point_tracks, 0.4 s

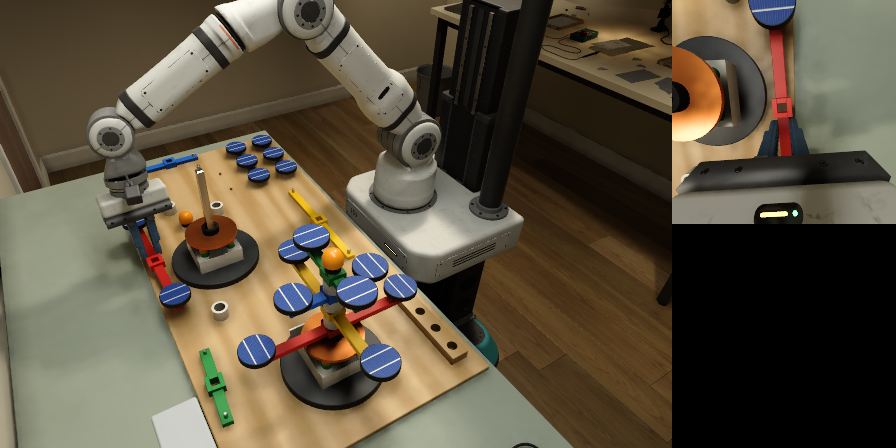R -339 47 927, 10 87 48, -84 34 -43, 15. Camera 1508, 0 -78 -63
0: (129.4, 189.4, 0.870)
1: (158.4, 245.5, 0.935)
2: (139.4, 252.3, 0.920)

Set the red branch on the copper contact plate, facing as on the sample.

0: (119.2, 171.4, 0.827)
1: (149.7, 230.4, 0.894)
2: (139.7, 236.0, 0.882)
